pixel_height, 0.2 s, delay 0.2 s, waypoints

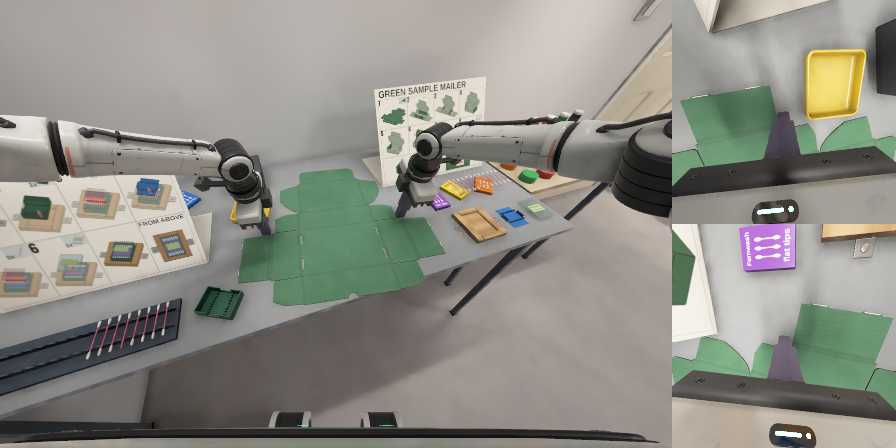R 195 482 480, -3 98 18, 16 18 -97, 0. L -199 482 411, -3 98 18, -16 -19 97, 0. Base. Head 0 48. Camera 496, 0 74 67, 100 0 0

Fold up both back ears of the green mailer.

R399215012499499500501 L263233012499499500500 B499500500
